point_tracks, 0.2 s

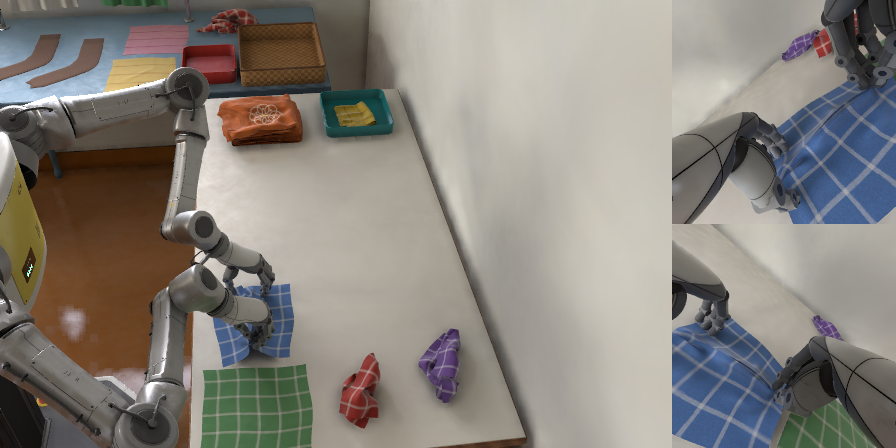R -186 252 1547, -2 74 67, 97 -14 19, 0, tips 18 46 133, 26 57 135, 6 56 135, -11 52 132. L -216 165 1692, -3 74 67, -100 5 -9, 56, tips 13 -15 134, 25 -87 136, 7 -87 135, -11 -87 132. Base. Camera 1288, 2 -74 -68
0: (249.3, 299.7, 1.466)
1: (248.1, 335.9, 1.545)
2: (256.9, 334.3, 1.549)
3: (0.018, 0.046, 0.133)
4: (0.026, 0.057, 0.135)
5: (0.006, 0.056, 0.135)
6: (-0.011, 0.052, 0.132)
10: (244.1, 255.7, 1.611)
11: (231.8, 290.9, 1.689)
12: (262.6, 289.2, 1.696)
13: (0.013, -0.015, 0.134)
14: (0.025, -0.087, 0.136)
15: (0.007, -0.087, 0.135)
16: (-0.011, -0.087, 0.132)
base: (0.000, 0.000, 0.000)

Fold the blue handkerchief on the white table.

0: (249.3, 299.6, 1.466)
1: (248.1, 335.8, 1.545)
2: (256.9, 334.3, 1.549)
3: (0.020, 0.063, 0.126)
4: (0.023, 0.045, 0.130)
5: (0.006, 0.050, 0.132)
10: (244.2, 256.4, 1.613)
11: (231.8, 291.5, 1.690)
12: (262.7, 289.8, 1.697)
13: (0.013, -0.016, 0.134)
14: (0.024, -0.086, 0.135)
15: (0.007, -0.087, 0.136)
16: (-0.012, -0.087, 0.131)
